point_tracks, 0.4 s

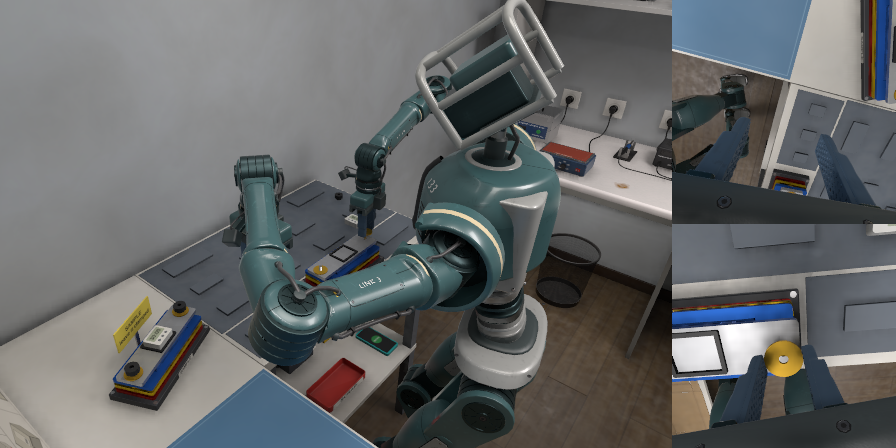R 81 12 1387, -1 85 53, 51 -45 73, 35. L -134 93 967, -1 84 54, -79 -34 51, 63. Base. Camera 849, 2 -84 -54
0: (367.3, 188.0, 1.323)
1: (360.3, 232.3, 1.367)
2: (369.9, 223.0, 1.407)
10: (258.8, 218.5, 0.903)
11: (247.2, 264.6, 0.988)
12: (279.5, 281.9, 0.946)
base: (0.000, 0.000, 0.000)

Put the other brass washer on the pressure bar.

0: (366.9, 192.6, 1.331)
1: (360.1, 236.0, 1.377)
2: (368.9, 227.4, 1.413)
10: (258.9, 218.6, 0.902)
11: (247.2, 264.6, 0.988)
12: (279.5, 282.0, 0.946)
